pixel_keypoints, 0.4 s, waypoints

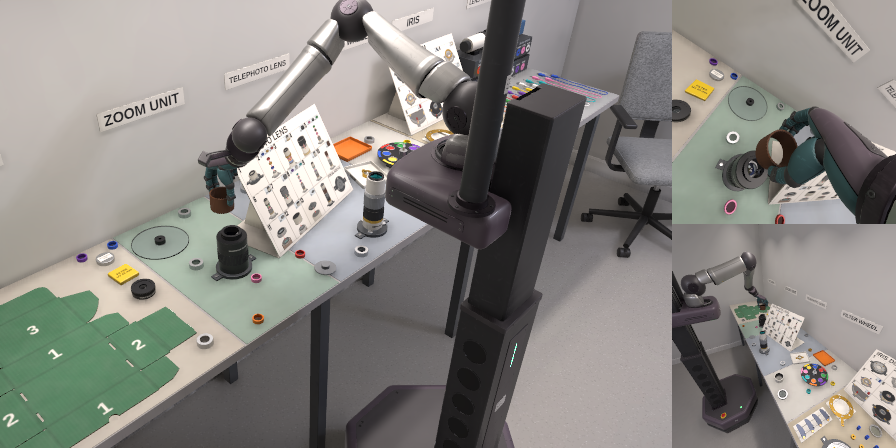R -283 -72 1548, -4 82 57, -65 -46 61, 53, tips 15 12 124, 24 81 125, 6 79 125, -10 42 56, -22 41 51. Base. Camera 1056, 3 -82 -57

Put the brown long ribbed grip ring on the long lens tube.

R454364540459435540450419537t501516498i499492499m501492498r500500501l500500500
